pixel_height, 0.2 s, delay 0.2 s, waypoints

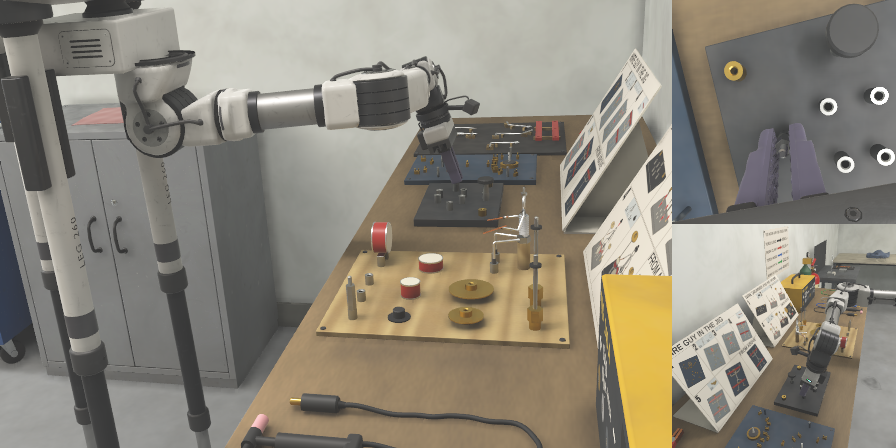R 215 480 1553, 30 95 -7, -25 0 -97, 11. Base. Camera 521, -3 34 94, 100 8 0

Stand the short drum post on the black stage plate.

R455175041499500502515 B500500500
